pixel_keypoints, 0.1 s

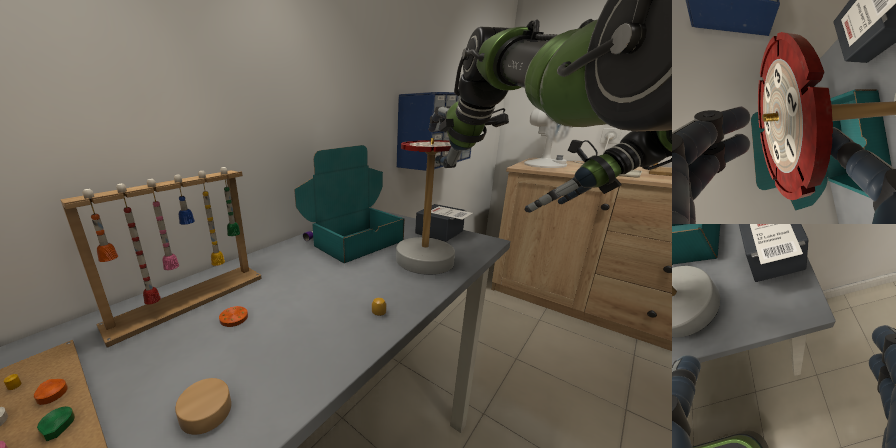R 508 -55 757, -38 47 80, 83 -22 52, 126, tips 0 -75 146, 12 74 147, -12 74 147. L 230 -182 702, -7 2 100, 6 100 -1, 53, tips 0 37 146, 12 -34 146, -12 -33 146. Base. Camera 396, -4 -94 -35

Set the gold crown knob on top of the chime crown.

R760420500694473501722457500 L627350500603403500600350500t500500500i500498501m500498500 B500500500
